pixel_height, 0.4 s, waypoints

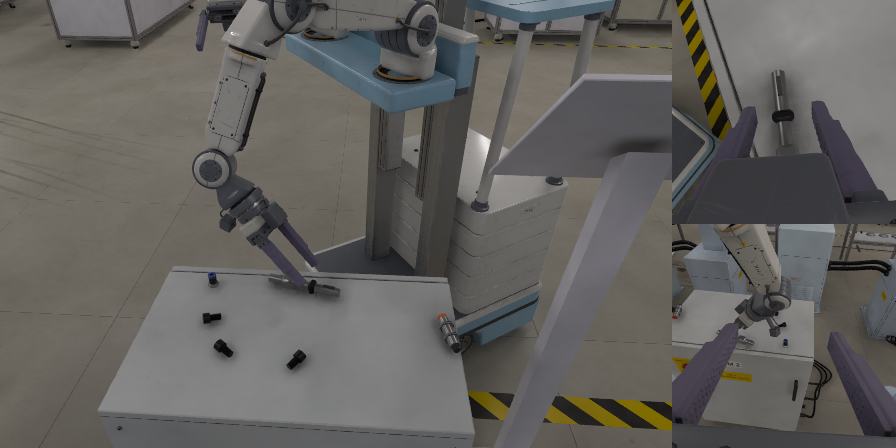R -230 276 1024, 3 35 -94, -100 4 -1, 80. L -57 590 690, 62 75 -24, -36 0 -93, 48. Camera 642, 0 58 82, 100 0 0

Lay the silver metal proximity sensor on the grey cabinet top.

R221042366 L366277071500555499500
